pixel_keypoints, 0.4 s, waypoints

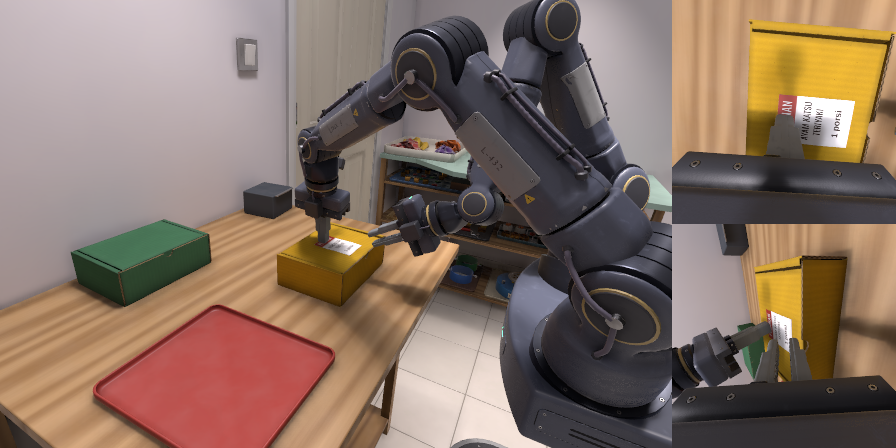R 86 29 816, -78 27 56, 42 90 14, 12. L -28 28 864, 1 82 57, 87 27 -41, 0. Base. Camera 1226, 4 -92 -38

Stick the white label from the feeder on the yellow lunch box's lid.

R608439563554461555573498564 L491443489497516488487511491 B500500500
